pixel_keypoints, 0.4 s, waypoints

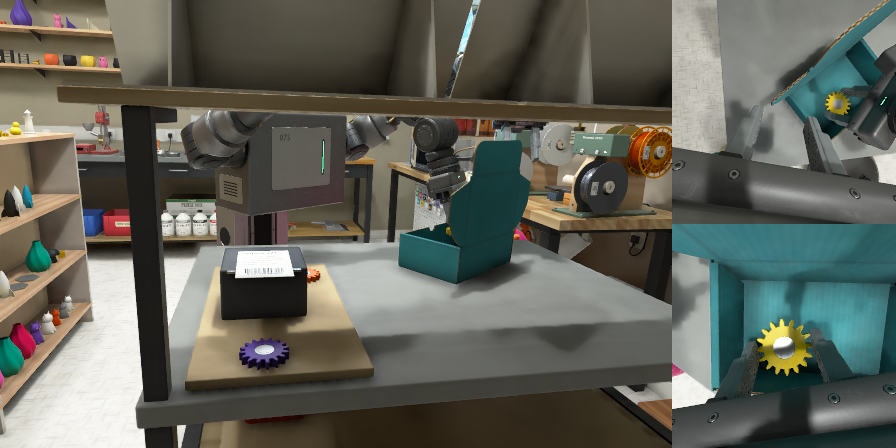R 268 8 950, 27 96 4, -52 18 -83, 56. L 407 -151 965, -8 96 -28, -99 -5 10, 45. Base. Camera 289, 3 -97 -23

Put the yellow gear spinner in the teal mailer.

R606459511624533507616543516 L681324500 B500500500
